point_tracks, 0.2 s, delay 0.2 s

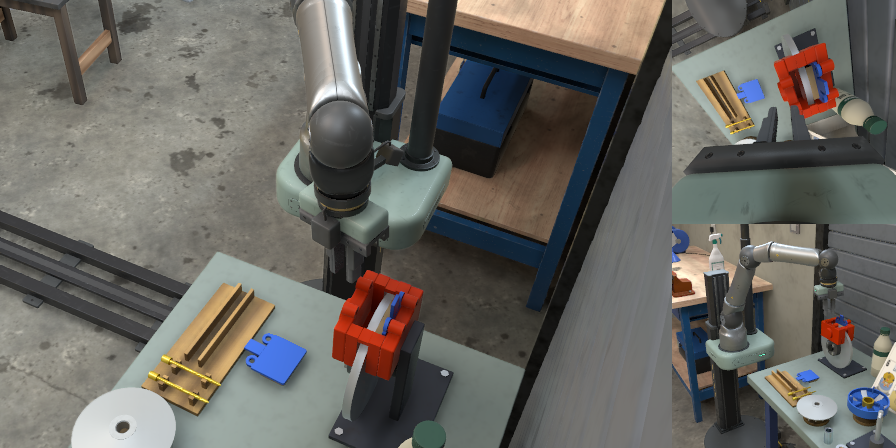R 13 58 1069, 3 72 69, 76 43 -48, 18. Camera 1096, 4 -69 -72
0: (342.0, 200.2, 0.986)
1: (333.5, 259.9, 1.078)
2: (355.5, 272.9, 1.060)

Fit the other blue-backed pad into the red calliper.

0: (270.3, 199.5, 1.040)
1: (286.9, 248.0, 1.150)
2: (304.0, 287.5, 1.072)
